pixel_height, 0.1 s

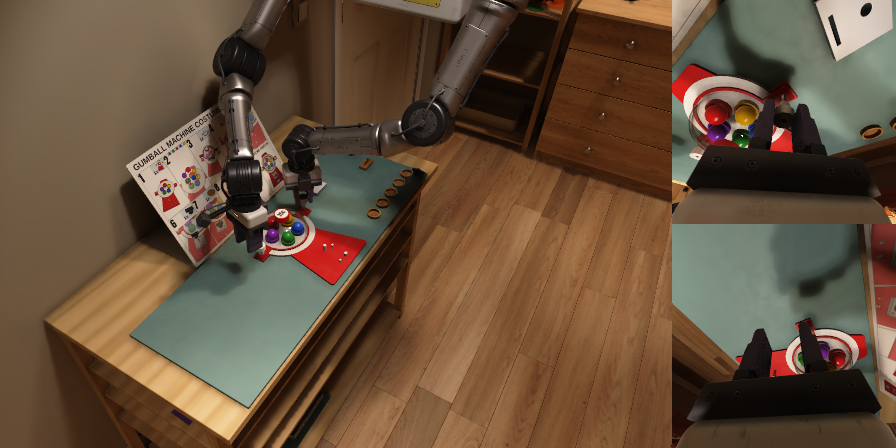R -201 881 865, -3 99 -12, -67 7 74, 36. L -86 931 1081, 0 100 0, 97 0 24, 24. Base. Camera 999, 0 69 72, 100 0 0

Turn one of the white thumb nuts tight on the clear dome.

R257237081513496497500 L302196068500500500495 B500500500
